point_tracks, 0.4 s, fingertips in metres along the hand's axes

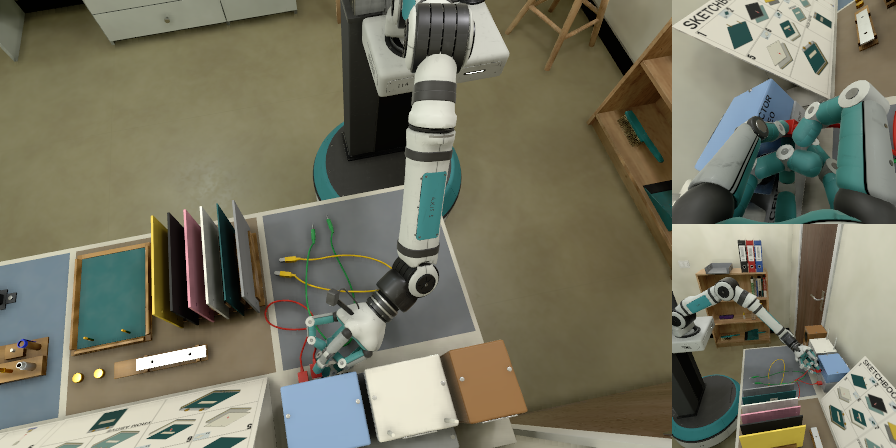R -31 270 788, -71 70 1, 28 28 92, 9, tips 0 -4 144, 26 -8 108, 8 15 149, -5 16 149, 20 7 93. Base. Camera 927, -4 -40 -91
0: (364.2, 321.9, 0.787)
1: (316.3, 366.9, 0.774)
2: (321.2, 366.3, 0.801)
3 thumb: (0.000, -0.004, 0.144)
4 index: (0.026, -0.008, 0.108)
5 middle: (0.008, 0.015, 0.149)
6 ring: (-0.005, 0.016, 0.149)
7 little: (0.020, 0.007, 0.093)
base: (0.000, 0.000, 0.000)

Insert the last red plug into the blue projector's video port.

0: (364.6, 323.7, 0.787)
1: (317.4, 368.8, 0.777)
2: (320.7, 368.3, 0.795)
3 thumb: (0.000, 0.013, 0.131)
4 index: (0.026, -0.008, 0.109)
5 middle: (0.000, -0.001, 0.140)
6 ring: (-0.001, -0.001, 0.140)
7 little: (0.020, 0.006, 0.093)
